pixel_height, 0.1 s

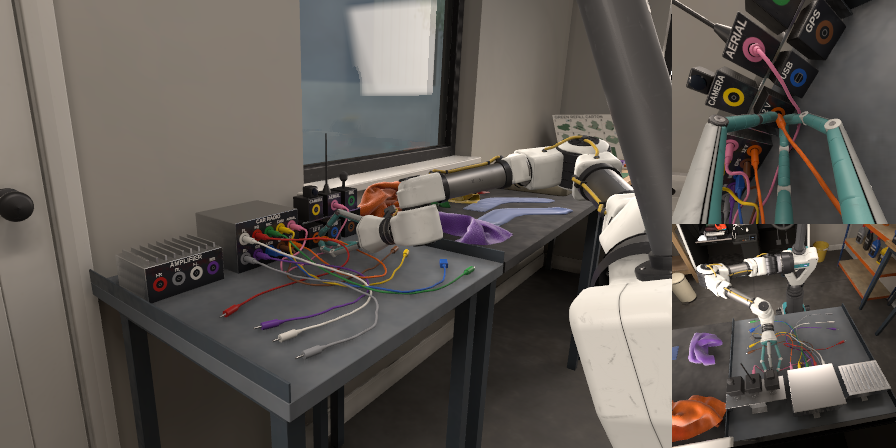R -32 336 1080, -70 31 65, 22 95 -21, 5, tips 0 -17 198, 5 2 199, -3 2 199. Base. Camera 357, 0 26 97, 100 0 0

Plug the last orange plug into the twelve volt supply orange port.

R321241018500500500514t500518494i473486486m525485486 B500500500
